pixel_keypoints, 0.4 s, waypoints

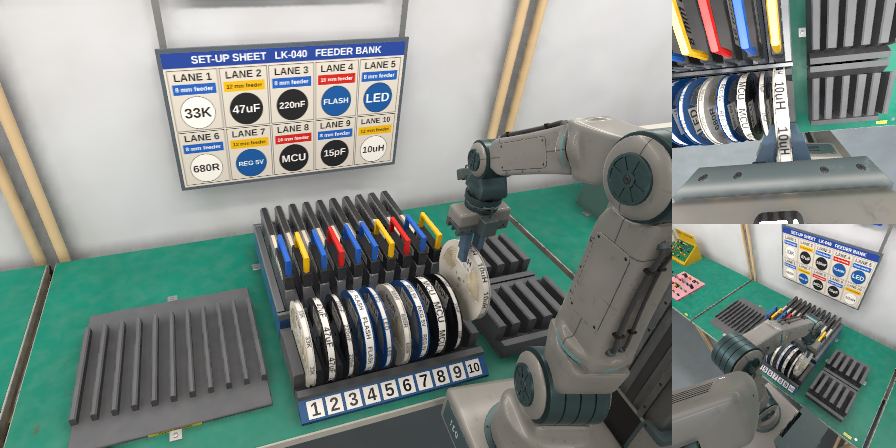R 278 63 959, -3 81 58, 96 -15 25, 17. Base. Camera 827, 3 -81 -58

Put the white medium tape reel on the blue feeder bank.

R640489518624559519632557514 B500500500
